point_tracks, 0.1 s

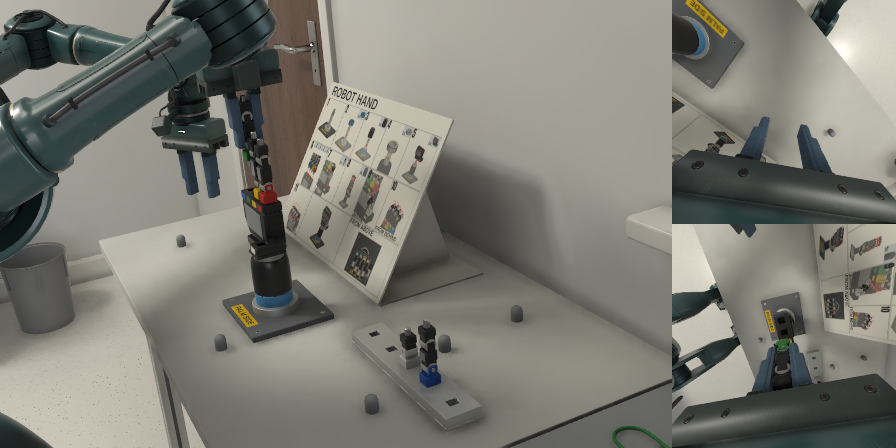R -126 -125 1175, 11 93 36, 90 -25 36, 16. L -227 -61 1387, 10 93 35, -81 -13 57, 40. Base. Camera 567, -10 -93 -36
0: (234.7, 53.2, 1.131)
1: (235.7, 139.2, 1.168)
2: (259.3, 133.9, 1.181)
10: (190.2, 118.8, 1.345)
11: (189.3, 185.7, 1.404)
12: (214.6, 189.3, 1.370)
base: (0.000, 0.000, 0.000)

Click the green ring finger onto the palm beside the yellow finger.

0: (235.2, 56.8, 1.133)
1: (239.2, 141.9, 1.171)
2: (256.9, 137.9, 1.181)
10: (190.1, 118.7, 1.345)
11: (189.3, 185.6, 1.404)
12: (214.5, 189.2, 1.370)
